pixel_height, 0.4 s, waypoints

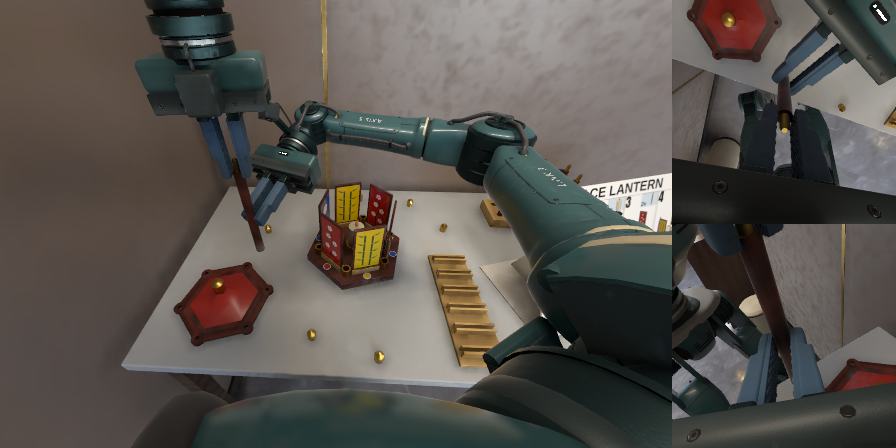R -123 257 301, -39 34 -85, -91 0 42, 13. L -127 168 291, 1 100 -1, 100 -1 9, 13. Base. Head -28 43. Camera 527, 0 68 74, 100 0 0

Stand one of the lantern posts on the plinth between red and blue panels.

R255213271500500500521 L235165360500500500487 B500500500 E500500
